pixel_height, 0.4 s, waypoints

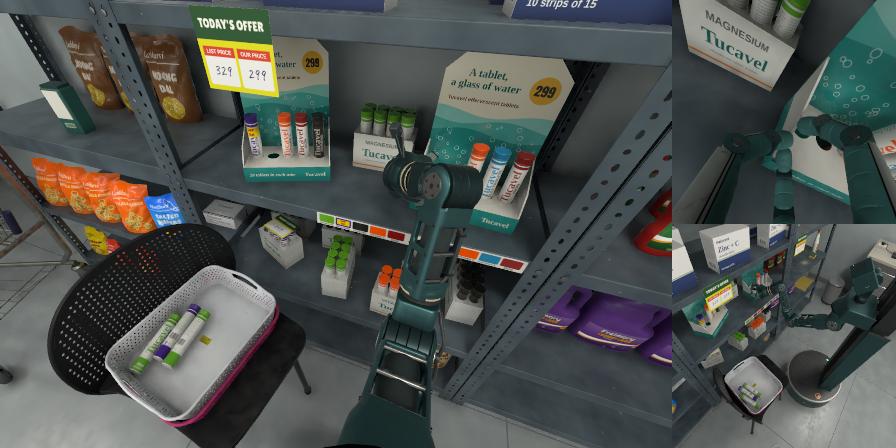R 175 367 554, 33 53 79, 92 0 -39, 19, tips 0 2 146, 22 13 152, -22 13 153. Base. Head 9 43. Camera 851, 0 68 74, 100 0 0

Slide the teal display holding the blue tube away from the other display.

R423180482499495501505t500508494i501501502m501500499 B500500500
